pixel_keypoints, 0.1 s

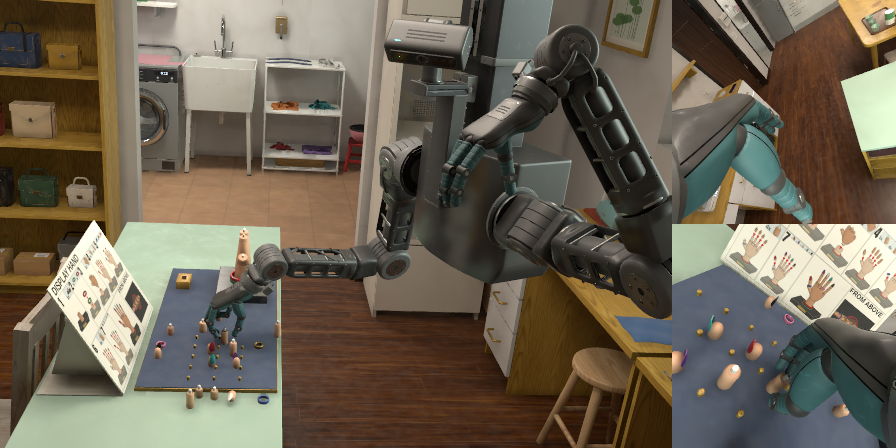R -284 277 1854, -9 93 35, -99 -5 -11, 30, tips 15 24 124, 24 69 125, 6 69 126, -10 40 66. L 205 -48 1036, -7 93 35, 89 -10 44, 96, tips 15 12 123, 21 -106 124, 4 -106 125, -13 -107 122. Base. Camera 980, 7 -93 -35

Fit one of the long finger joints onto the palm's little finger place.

R391598500400661501378660500t500500500i500500500m500500499r500500500 L652326500 B500500500
